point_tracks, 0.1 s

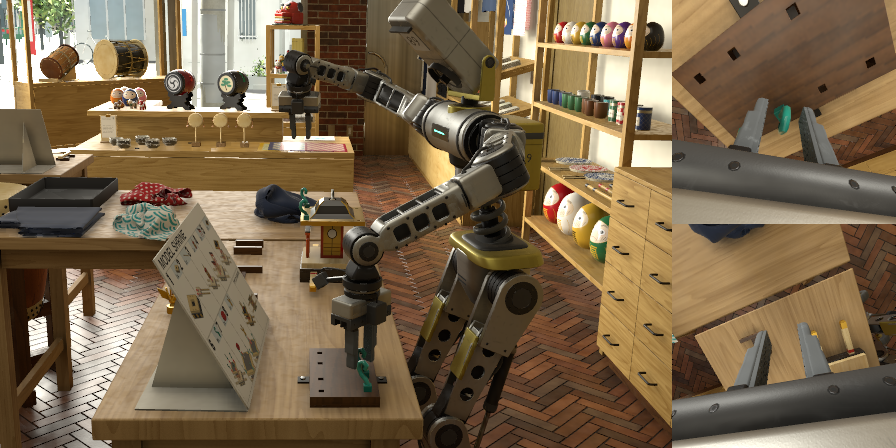R -99 -256 2281, 2 87 49, 99 5 -13, 30. L 44 241 1444, -1 97 25, 67 -17 72, 35. Base. Camera 640, 2 -97 -24
0: (298.3, 92.8, 2.223)
1: (291.5, 132.8, 2.285)
2: (308.8, 133.3, 2.278)
10: (361.1, 293.6, 1.415)
11: (369.4, 352.3, 1.464)
12: (349.4, 361.3, 1.425)
base: (0.000, 0.000, 0.000)

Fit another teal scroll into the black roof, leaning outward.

10: (361.5, 295.9, 1.415)
11: (369.7, 354.6, 1.464)
12: (349.8, 363.6, 1.425)
